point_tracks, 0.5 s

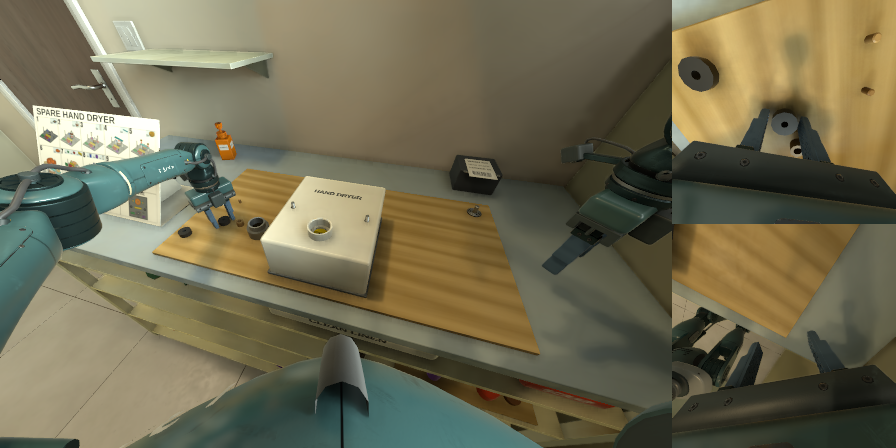R 365 51 353, 0 73 68, 89 -31 34, 64. L -345 -13 686, 1 73 68, 68 -51 54, 41. Base. Head 1 43. Camera 484, 0 -73 -68
0: (637.3, 192.4, 0.270)
1: (551.7, 265.1, 0.338)
2: (580.6, 245.9, 0.367)
10: (206.8, 185.7, 0.604)
11: (231.7, 214.0, 0.702)
12: (212.8, 223.9, 0.670)
base: (0.000, 0.000, 0.000)
head: (0.018, 0.750)

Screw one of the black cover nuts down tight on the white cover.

0: (637.3, 192.3, 0.270)
1: (551.8, 265.1, 0.338)
2: (580.6, 245.9, 0.367)
10: (204.4, 179.2, 0.590)
11: (227.7, 210.1, 0.685)
12: (213.1, 217.8, 0.659)
